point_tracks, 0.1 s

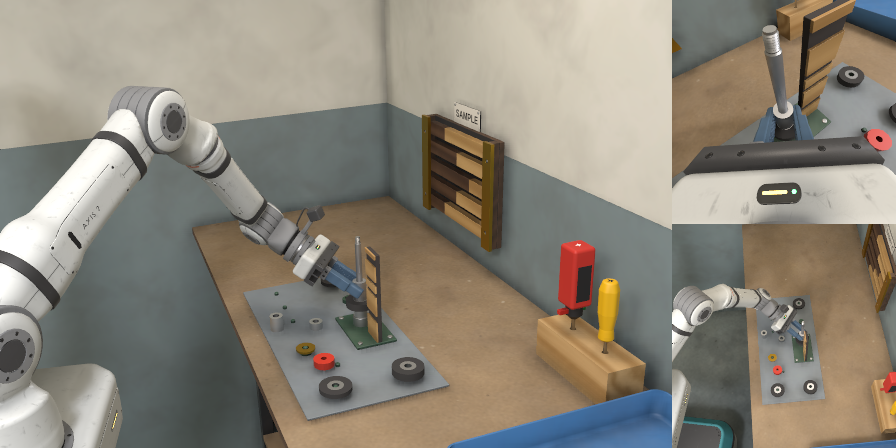R 42 122 1399, 83 55 -4, -28 35 -89, 24. Base. Camera 1520, -5 -93 -35
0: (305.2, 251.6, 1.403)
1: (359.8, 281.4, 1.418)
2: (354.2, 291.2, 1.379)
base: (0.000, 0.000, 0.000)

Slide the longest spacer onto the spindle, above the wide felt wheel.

0: (305.3, 251.7, 1.403)
1: (362.4, 277.2, 1.436)
2: (351.6, 296.0, 1.361)
